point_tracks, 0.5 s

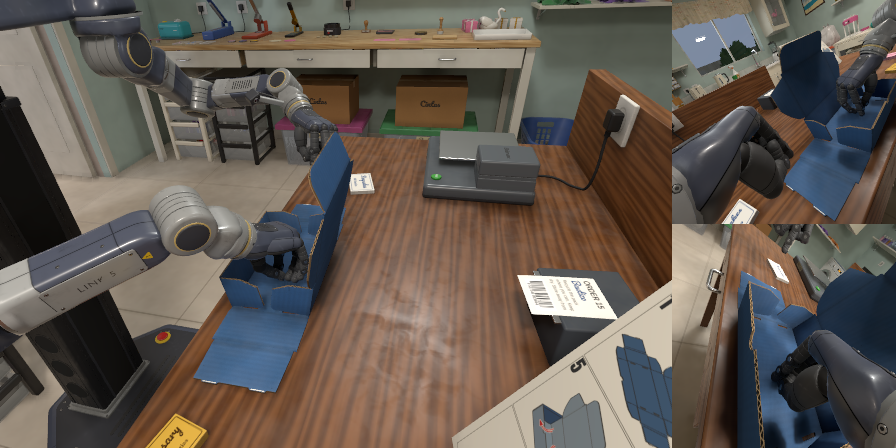R -94 85 676, 16 76 63, 64 -56 52, 0, tips 12 42 119, 23 45 124, 2 49 123, -13 51 122, -27 53 109. L -45 -120 828, 10 99 4, -59 3 81, 0, tips 21 -44 80, 17 -47 124, 6 -44 75, -10 -40 67, -22 -38 60. Base. Camera 448, -4 -84 -54
0: (262.1, 218.8, 0.601)
1: (276.9, 275.5, 0.671)
2: (285.1, 268.3, 0.681)
3: (0.012, 0.042, 0.119)
4: (0.023, 0.045, 0.124)
5: (0.002, 0.049, 0.123)
6: (-0.013, 0.051, 0.122)
7: (-0.027, 0.053, 0.109)
10: (308.1, 110.4, 0.824)
11: (311.6, 167.6, 0.837)
12: (316.7, 166.2, 0.820)
13: (0.021, -0.044, 0.080)
14: (0.017, -0.047, 0.124)
15: (0.006, -0.044, 0.075)
16: (-0.010, -0.040, 0.067)
17: (-0.022, -0.038, 0.060)
base: (0.000, 0.000, 0.000)

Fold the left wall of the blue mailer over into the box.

0: (263.4, 225.7, 0.608)
1: (276.3, 281.6, 0.677)
2: (284.5, 274.5, 0.688)
3: (0.012, 0.041, 0.120)
4: (0.024, 0.048, 0.125)
5: (0.001, 0.053, 0.127)
6: (-0.013, 0.052, 0.122)
10: (303.5, 112.0, 0.832)
11: (313.1, 167.9, 0.848)
12: (315.5, 166.6, 0.829)
14: (0.017, -0.047, 0.125)
15: (0.006, -0.043, 0.075)
